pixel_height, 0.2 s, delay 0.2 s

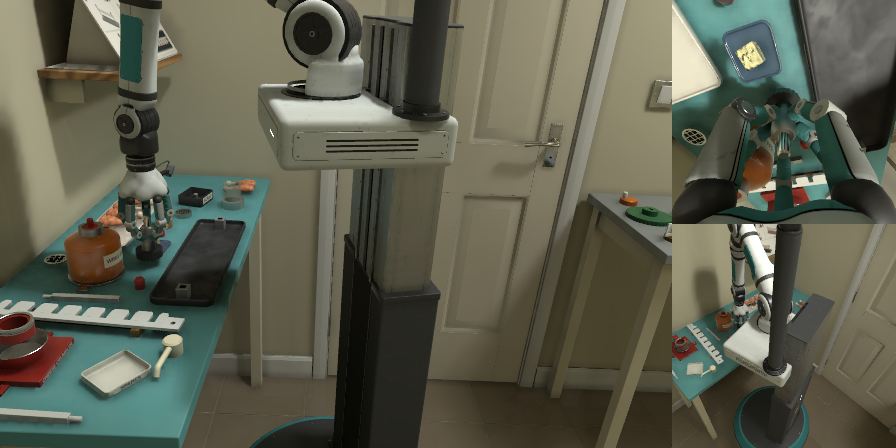R -398 511 1092, 0 100 -1, 30 0 -95, 24, tips 0 -20 146, 19 -6 146, 11 16 146, -12 16 145, -19 -6 146. Base. Camera 591, 2 40 92, 100 -5 0

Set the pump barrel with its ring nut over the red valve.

R129195170500447500485t500518490i475508484m485477482r514482486l524508484 B500500500
